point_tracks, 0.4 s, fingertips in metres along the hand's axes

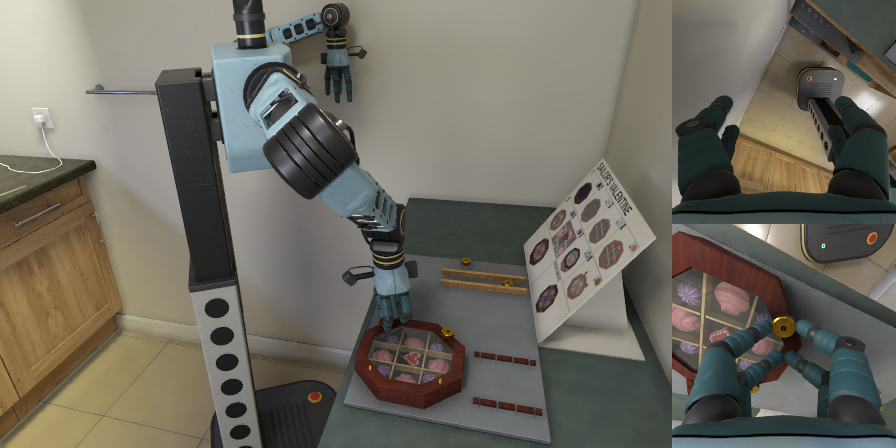R 117 189 956, 12 88 45, -14 -44 89, 22, tips 18 -19 131, 19 19 131, -19 8 127, -19 -7 127. L 7 -397 1448, 4 89 45, 25 42 -87, 106, tips 19 61 131, 19 -61 131, -19 -61 131, -19 61 131. Base. Camera 662, -4 -90 -44
0: (388.4, 266.8, 0.902)
1: (395.3, 323.4, 0.937)
2: (390.2, 310.5, 0.975)
3 thumb: (0.018, -0.019, 0.131)
4 index: (0.019, 0.019, 0.131)
5 middle: (-0.019, 0.008, 0.127)
6 ring: (-0.019, -0.007, 0.127)
10: (335.8, 51.9, 1.394)
11: (342.7, 97.2, 1.393)
12: (332.4, 89.6, 1.503)
13 thumb: (0.019, 0.061, 0.131)
14 index: (0.019, -0.061, 0.131)
15 middle: (-0.019, -0.061, 0.131)
16 ring: (-0.019, 0.061, 0.131)
base: (0.000, 0.000, 0.000)

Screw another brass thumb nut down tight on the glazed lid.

0: (386.4, 264.4, 0.907)
1: (399.7, 315.8, 0.956)
2: (376.2, 308.9, 0.980)
3 thumb: (0.018, -0.025, 0.131)
4 index: (0.019, 0.024, 0.131)
5 middle: (-0.019, 0.022, 0.131)
6 ring: (-0.019, -0.022, 0.131)
10: (335.8, 51.9, 1.395)
11: (342.7, 97.2, 1.393)
12: (332.4, 89.7, 1.503)
